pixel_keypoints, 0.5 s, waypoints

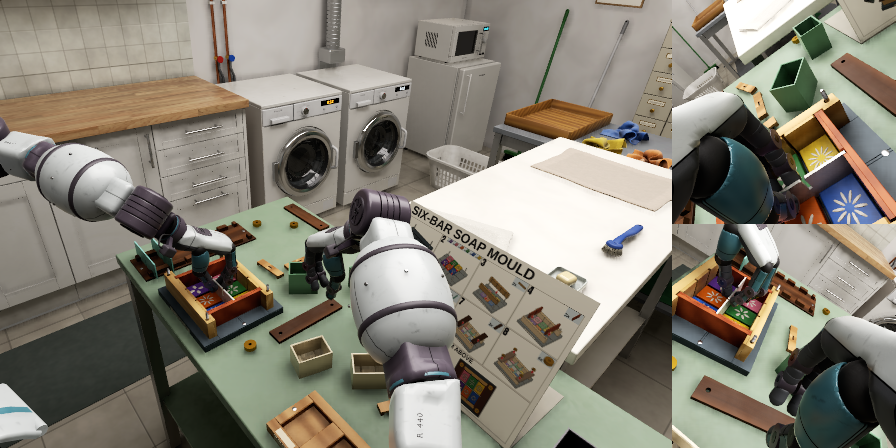R -23 130 934, -4 85 52, -59 -44 68, 19, tips 21 38 153, 34 77 155, 9 78 154. L -275 137 1040, -2 85 53, -78 32 -54, 1, tips 22 -46 153, 33 -68 154, 9 -67 155. Base. Camera 728, 4 -86 -52

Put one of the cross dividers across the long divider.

R491519499493597502484585497t500501500i500500500m500500500 L364498505366567502378560507t500504500i500495500m500494500 B500500500
